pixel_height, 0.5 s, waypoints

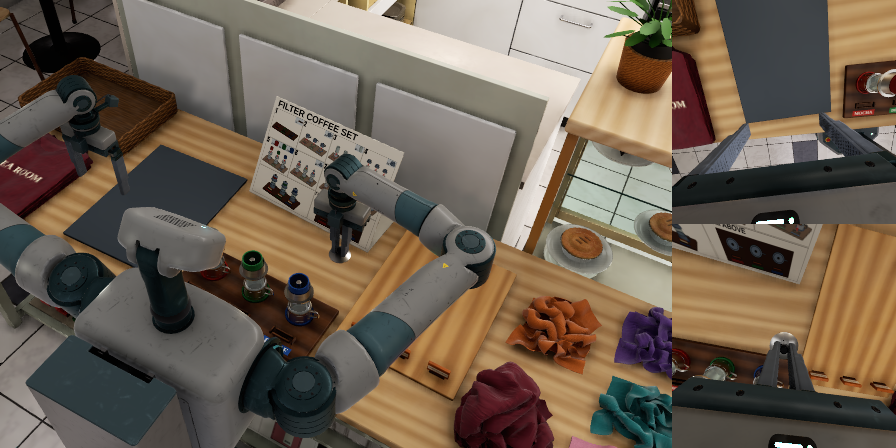R 53 1236 1064, 0 100 0, 89 0 -46, 15. L -551 1146 1199, 0 100 0, 89 0 -46, 128. Base. Camera 1381, 3 73 68, 100 -3 0

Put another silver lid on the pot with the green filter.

R270241202500500501496 L102179235 B500500500
